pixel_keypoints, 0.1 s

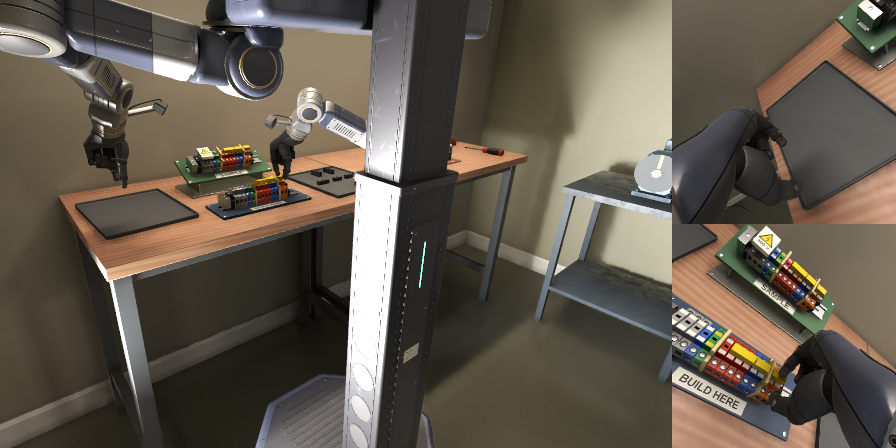R -160 -149 1189, -5 91 40, -64 -34 69, 11, tips 15 28 124, 15 65 125, 7 43 74, -10 40 66, -21 39 60. L -507 -106 951, -4 92 39, 65 32 -69, 28, tips 15 -17 125, 15 -77 125, 6 -43 74, -10 -40 66, -21 -39 59. Base. Camera 1235, 3 -92 -39

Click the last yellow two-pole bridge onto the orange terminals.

R444370507449433503442428508t500500500i500500500m500500500r500500500l500500500 L275354501287436498282427503t500501499i500500500m500500500r500500500l500500500 B500500500
